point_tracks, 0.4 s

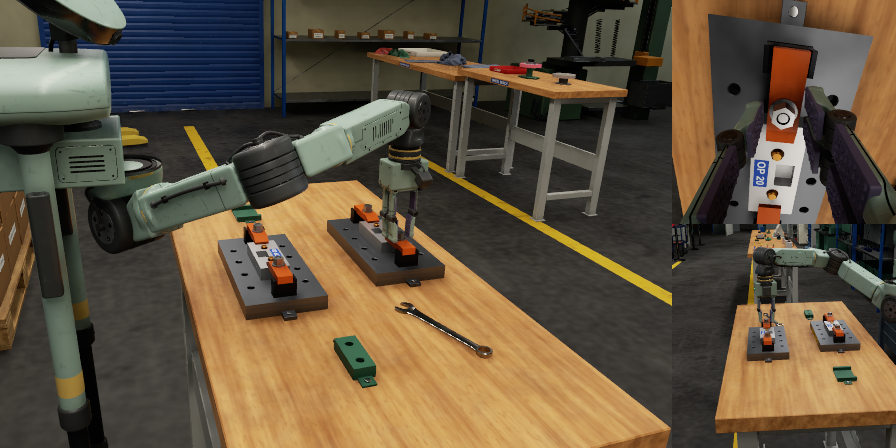R 131 11 1260, -2 94 35, -90 13 -42, 33. Base. Camera 540, 3 -94 -35
0: (402.5, 171.8, 1.218)
1: (409.9, 226.7, 1.271)
2: (387.6, 230.2, 1.249)
base: (0.000, 0.000, 0.000)

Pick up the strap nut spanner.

0: (410.9, 160.4, 1.162)
1: (418.4, 217.9, 1.217)
2: (395.1, 222.3, 1.191)
